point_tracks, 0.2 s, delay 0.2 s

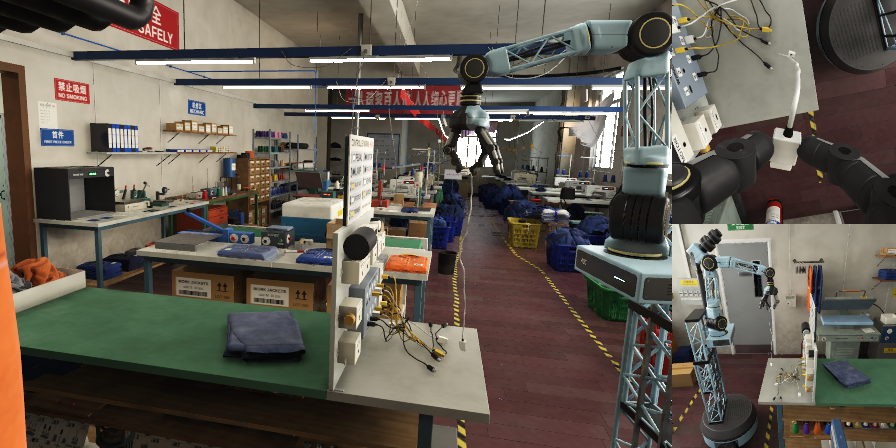R 391 -175 1443, -3 99 16, 89 10 -45, 17, tips 0 -20 176, 30 94 176, 0 20 177, -30 95 176. Base. Camera 702, 3 -99 -15
0: (467.9, 124.2, 1.423)
1: (459.0, 164.6, 1.451)
2: (471.3, 165.2, 1.434)
3: (0.000, -0.020, 0.176)
4: (0.030, 0.094, 0.176)
5: (0.000, 0.020, 0.177)
6: (-0.030, 0.095, 0.176)
base: (0.000, 0.000, 0.000)

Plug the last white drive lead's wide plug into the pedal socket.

0: (466.6, 126.3, 1.430)
1: (460.3, 166.6, 1.455)
2: (467.5, 166.9, 1.444)
3: (0.000, -0.010, 0.172)
4: (0.030, 0.093, 0.177)
5: (0.000, 0.007, 0.172)
